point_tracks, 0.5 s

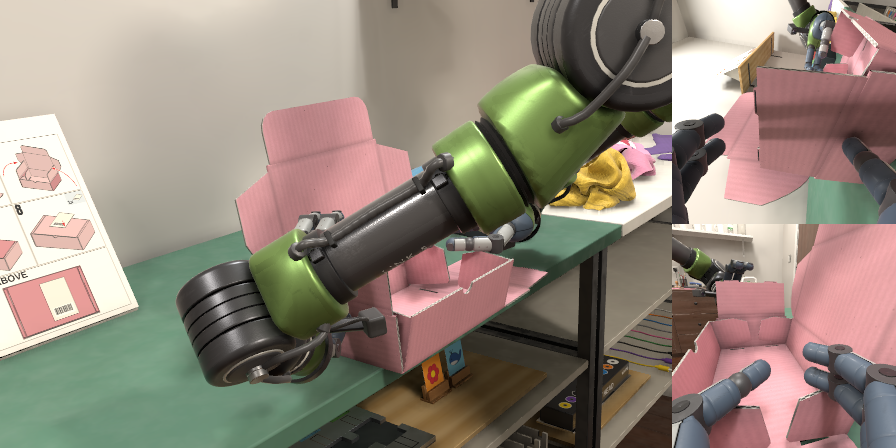R 142 20 1001, -82 24 -52, -57 -30 76, 27, tips 0 -20 141, 12 24 144, -12 24 144. L -3 51 797, 28 -40 87, 16 92 37, 100, tips 0 59 146, 12 -58 147, -12 -58 147. Base. Camera 1189, -6 -96 -26
0: (506.6, 216.5, 1.063)
1: (454.8, 244.0, 0.983)
2: (430.8, 232.8, 1.018)
3: (0.000, -0.020, 0.141)
4: (0.012, 0.024, 0.144)
5: (-0.012, 0.024, 0.144)
10: (295.0, 331.6, 0.692)
11: (340.8, 321.7, 0.819)
12: (322.5, 219.1, 0.775)
13: (0.000, 0.059, 0.146)
14: (0.012, -0.058, 0.147)
15: (-0.012, -0.058, 0.147)
base: (0.000, 0.000, 0.000)

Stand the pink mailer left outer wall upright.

0: (509.4, 221.1, 1.062)
1: (454.9, 249.3, 0.985)
2: (431.0, 235.9, 1.023)
3: (0.000, -0.023, 0.144)
4: (0.012, 0.024, 0.146)
5: (-0.012, 0.024, 0.145)
10: (296.3, 332.5, 0.693)
11: (342.3, 321.2, 0.820)
12: (323.1, 218.6, 0.774)
13: (0.000, 0.060, 0.145)
